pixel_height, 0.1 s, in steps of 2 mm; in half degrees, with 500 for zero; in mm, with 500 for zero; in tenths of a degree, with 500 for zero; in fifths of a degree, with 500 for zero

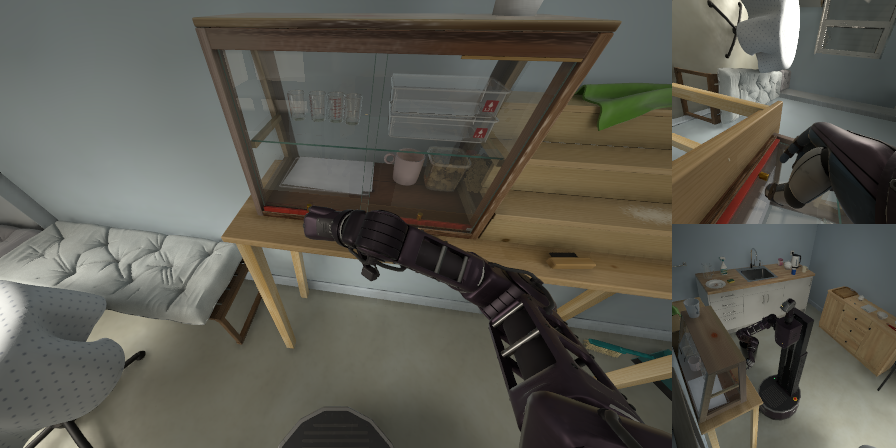R -31 357 357, 0 57 82, -100 0 0, 18, tips 12 18 105, 13 61 106, 5 36 62, -8 34 56, -18 32 50. Base. Head 0 45. Camera 1447, 0 71 71, 100 0 0

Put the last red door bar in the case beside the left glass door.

R324237538500489500529t500479500i500520500m500500500r500500500l500500500 B500500500
